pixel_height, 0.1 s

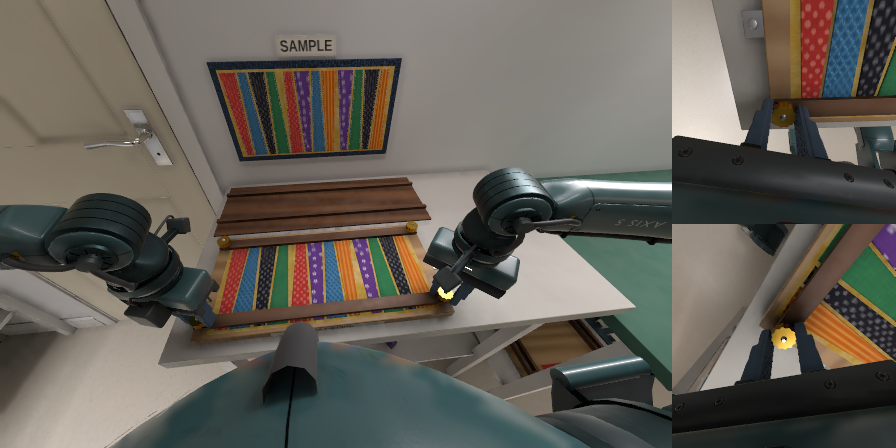R 197 371 198, 0 100 0, -81 0 59, 26. L -228 371 154, 0 100 1, 99 0 -15, 26. Base. Head -8 45. Camera 415, 0 71 71, 100 0 0

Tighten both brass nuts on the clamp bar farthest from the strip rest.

R445291044500552499487 L197318044499553500487 B500500500
